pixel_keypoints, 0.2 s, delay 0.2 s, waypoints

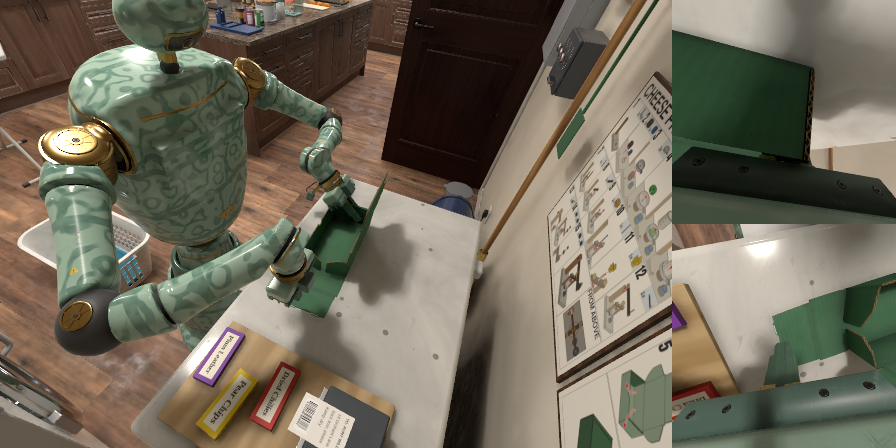R -89 158 687, 0 59 81, 42 -73 54, 0. L 67 -25 934, 60 72 35, 36 -63 69, 9. Base. Camera 656, 7 -71 -70

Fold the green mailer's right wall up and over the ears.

R456565531456618508461608511 L497444503521485500519491507 B500500500
